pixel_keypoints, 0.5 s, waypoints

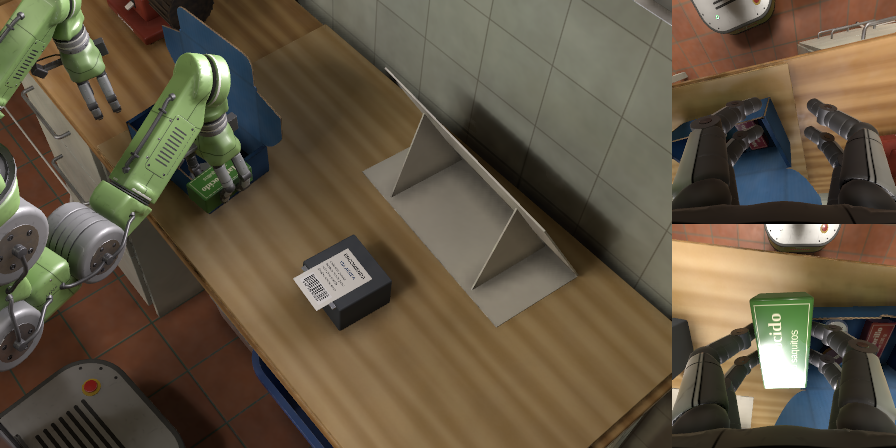R -210 -79 1485, 0 58 82, -71 -57 41, 50, tips 18 -33 147, 18 32 146, -18 33 146, -18 -33 146. L -455 -243 1603, 10 54 83, -42 -73 53, 50, tips 19 33 147, 18 -33 147, -18 -34 147, -18 34 146. Base. Camera 1298, 0 -58 -82

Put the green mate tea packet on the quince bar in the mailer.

R350302543368382542350358538t500509498i500488497m500488498r500514497 L259184527279235526286271522t500500500i500500500m500499500r500500500
